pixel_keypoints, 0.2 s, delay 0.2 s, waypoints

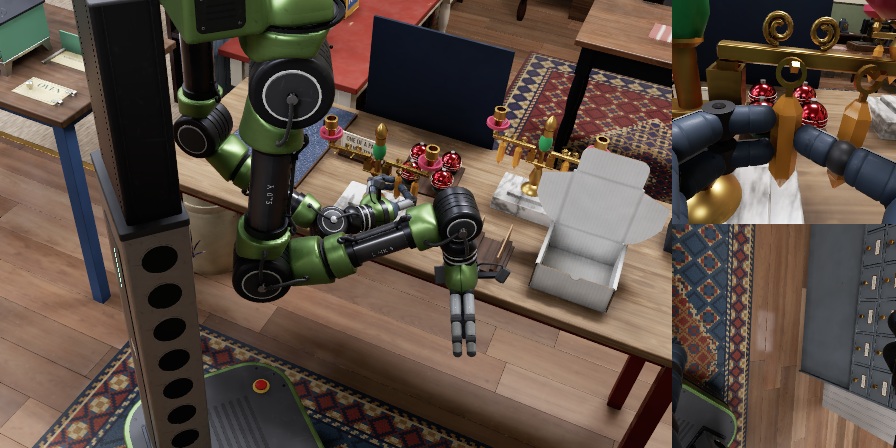R 228 205 1321, 6 100 4, -17 5 -98, 126, tips 0 -75 146, 12 74 147, -12 74 147. L 148 -96 1771, 45 -56 69, 89 34 -30, 10, tips 0 14 129, 12 -13 130, -12 -13 131. Base. Camera 1221, 5 -75 -66

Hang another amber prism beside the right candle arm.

R623570500626658500626683500t500500500i500500500m500500500 L539480499567443498553435500t500502500i500498500m500498500 B501500500
